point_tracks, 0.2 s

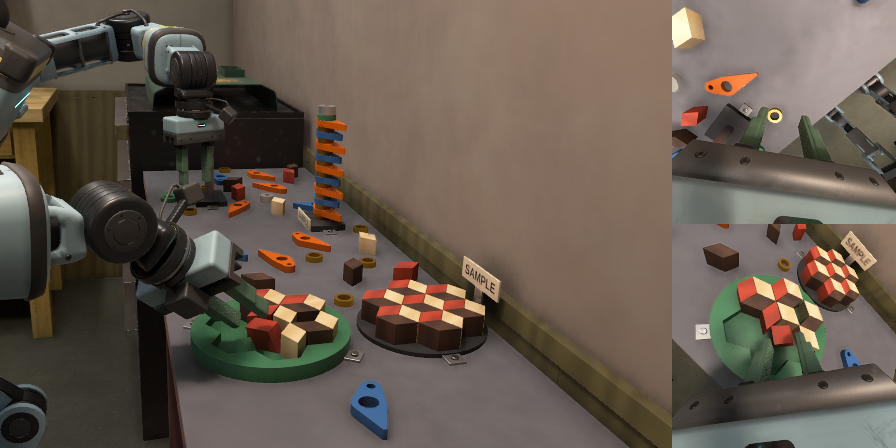R -109 105 796, 54 52 66, 84 -36 -41, 32. L -278 -92 1312, -5 95 30, -68 19 -70, 43. Base. Camera 401, 5 -95 -30
0: (173.8, 262.7, 0.716)
1: (227.4, 317.1, 0.806)
2: (261.5, 303.9, 0.785)
10: (193.0, 115.6, 1.276)
11: (180.7, 178.8, 1.290)
12: (207.3, 174.2, 1.334)
base: (0.000, 0.000, 0.000)

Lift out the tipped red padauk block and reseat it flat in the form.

0: (177.4, 271.2, 0.720)
1: (230.4, 324.3, 0.810)
2: (264.4, 311.4, 0.789)
10: (193.1, 115.6, 1.276)
11: (180.7, 178.8, 1.290)
12: (207.3, 174.2, 1.334)
